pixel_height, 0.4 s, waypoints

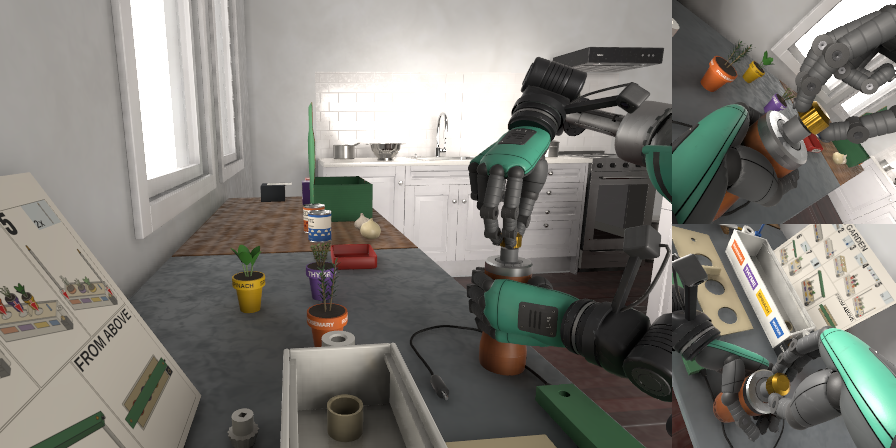R 217 123 532, -5 100 -2, -74 -5 -68, 19, tips 15 31 124, 24 66 126, 6 65 125, -10 41 57, -21 41 52. L 220 193 572, 11 4 99, 99 0 -11, 9, tips 16 -34 122, 21 -61 124, 4 -53 123, -12 -59 122, -27 -65 109. Base. Camera 299, 0 20 98, 100 1 0

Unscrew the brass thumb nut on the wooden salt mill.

R509233175501408499485t501512497i499494499m500494498r499502499l500500500 L496278104501500499491t499484496i500505500m500500500r500499500l500504500 B500500500
